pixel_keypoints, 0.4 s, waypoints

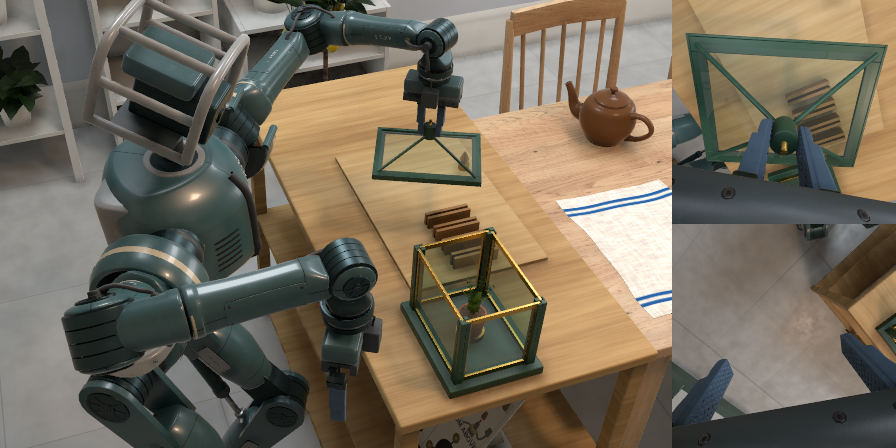R 14 213 1259, 0 76 66, 19 -64 74, 110. L 192 -195 1865, 0 76 65, 96 18 -21, 25. Base. Camera 1321, 0 -75 -66

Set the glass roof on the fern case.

R510639500 L615308433614390436605384436 B500500500
